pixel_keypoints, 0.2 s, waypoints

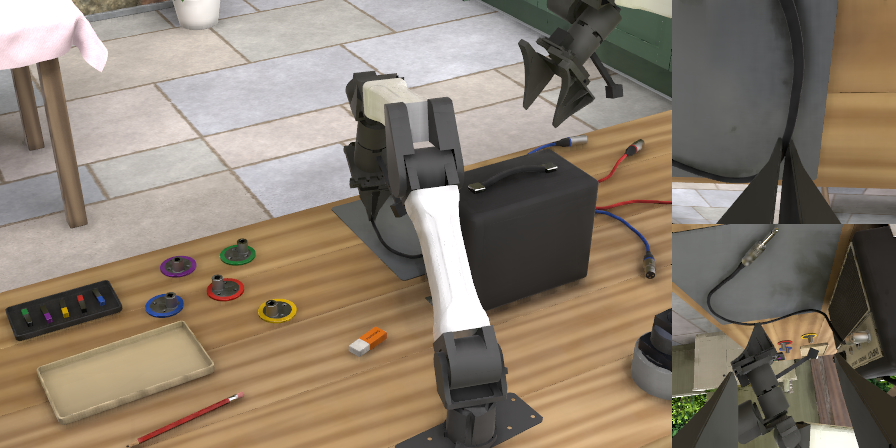R 352 -190 1707, -65 76 6, 50 48 -73, 75. L 62 -17 1729, -6 62 78, -98 12 -17, 5. Camera 924, -2 -85 -52

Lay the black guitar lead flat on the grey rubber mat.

R750251500687316500723349500 L541429507523502504547498506
